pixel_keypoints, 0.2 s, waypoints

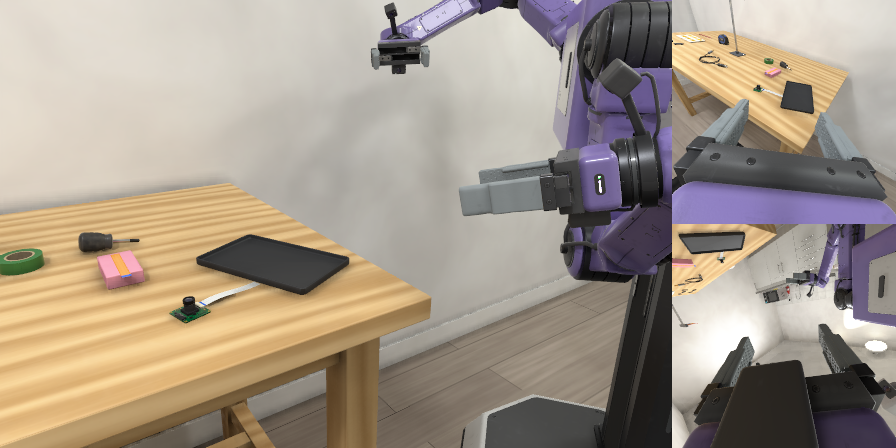R 138 -347 1026, -6 49 -87, 100 -2 -8, 94. L 156 -36 511, -87 9 48, 44 -25 86, 94. Camera 309, 0 -95 -33

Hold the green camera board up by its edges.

R561240499 L774425501654435501635465501
